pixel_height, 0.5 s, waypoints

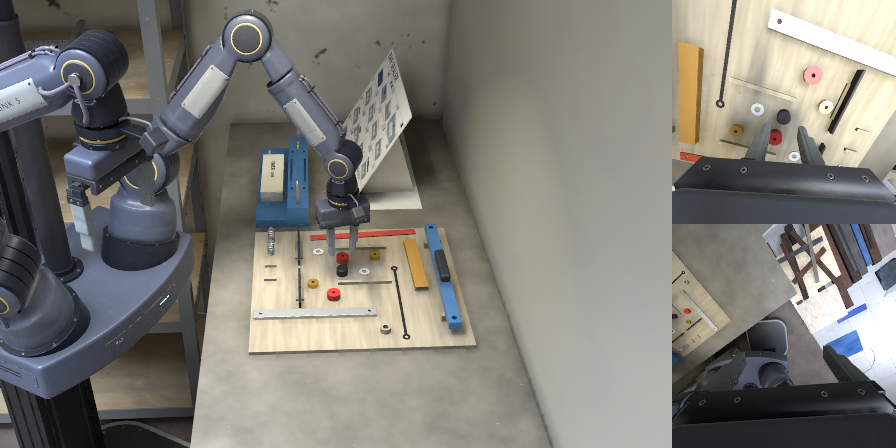R -292 618 918, 0 100 0, -45 0 -89, 110. L 17 1058 1457, 0 100 0, -96 0 -27, 38. Base. Camera 1138, 0 56 83, 100 0 0

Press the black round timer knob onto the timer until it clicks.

R118217520500500500500 L341249076500500499500 B500500500
